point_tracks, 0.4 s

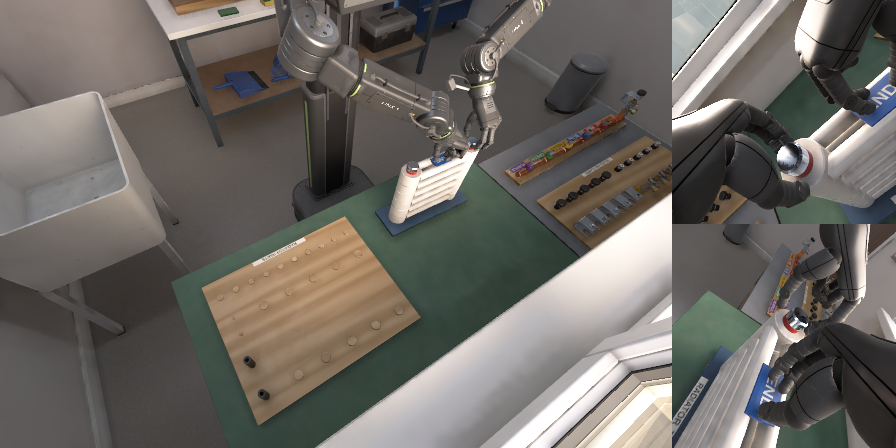R 292 -182 869, -2 54 84, 94 -28 20, 18, tips 13 16 105, 21 50 106, 5 44 105, -8 34 56, -18 33 50. L 377 -231 889, -3 54 84, -43 -77 48, 38, tips 13 -14 104, 20 -64 106, 5 -65 105, -8 -34 56, -18 -33 50. Base. Camera 1642, 2 -54 -84
0: (458.5, 119.4, 0.768)
1: (437.1, 157.2, 0.865)
2: (449.5, 153.9, 0.873)
3: (0.013, 0.016, 0.105)
4: (0.021, 0.050, 0.106)
5: (0.005, 0.044, 0.105)
6: (-0.008, 0.034, 0.056)
7: (-0.018, 0.033, 0.050)
10: (490.9, 101.7, 0.788)
11: (465.3, 132.4, 0.903)
12: (478.5, 145.9, 0.875)
13: (0.013, -0.014, 0.104)
14: (0.020, -0.064, 0.106)
15: (0.005, -0.065, 0.105)
16: (-0.008, -0.034, 0.056)
17: (-0.018, -0.033, 0.050)
base: (0.000, 0.000, 0.000)

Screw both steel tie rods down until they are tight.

0: (454.7, 125.3, 0.782)
1: (436.6, 161.0, 0.881)
2: (443.0, 159.2, 0.885)
3: (0.014, 0.033, 0.102)
4: (0.019, 0.040, 0.104)
5: (0.005, 0.038, 0.103)
6: (-0.008, 0.034, 0.054)
7: (-0.017, 0.034, 0.050)
10: (491.8, 102.8, 0.786)
11: (467.5, 134.8, 0.897)
12: (477.6, 145.4, 0.876)
13: (0.013, -0.022, 0.104)
14: (0.020, -0.062, 0.105)
15: (0.005, -0.056, 0.105)
16: (-0.009, -0.034, 0.056)
